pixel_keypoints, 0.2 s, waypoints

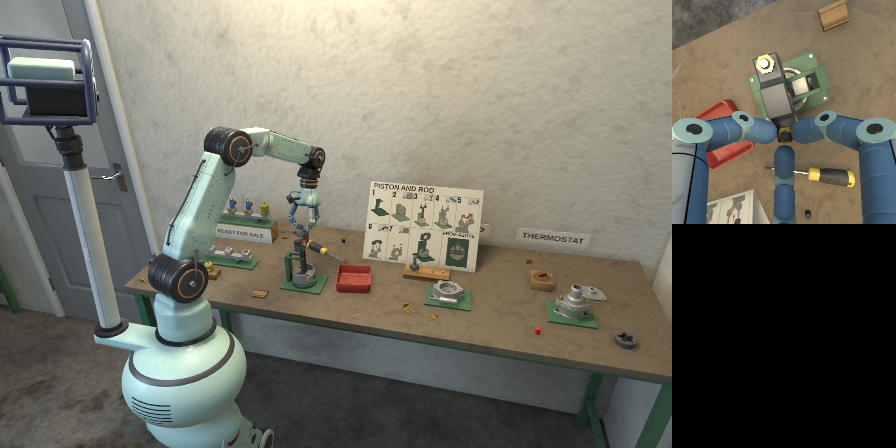R -106 20 1599, -9 97 22, -39 -24 89, 16, tips 0 -15 133, 14 8 133, -13 8 132. Base. Camera 996, -3 -87 -49

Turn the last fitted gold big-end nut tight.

R471456500471508505466506495t500500500i500500500m500500500 B500500500
